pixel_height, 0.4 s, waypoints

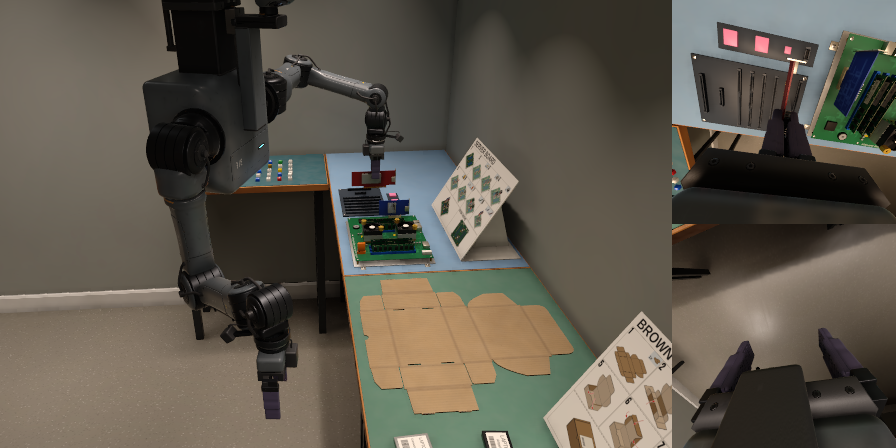R -128 798 852, 0 100 0, -4 0 -100, 94. L 133 753 1913, 0 100 0, 7 0 -100, 9. Base. Camera 897, -1 45 90, 100 1 0

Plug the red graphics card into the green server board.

R276392099 L385177176500500500491 B500500500
